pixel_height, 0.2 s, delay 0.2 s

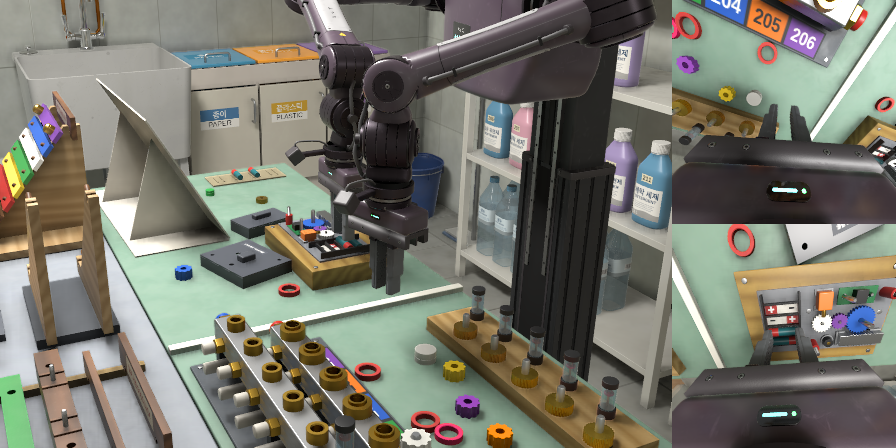R 13 537 1339, 0 100 0, -42 0 91, 32. L 72 506 1060, 0 100 0, -67 0 74, 18. Base. Camera 613, 0 37 93, 100 0 0

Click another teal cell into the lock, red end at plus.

R331203104500500500529 L385281108500500500500 B500500500
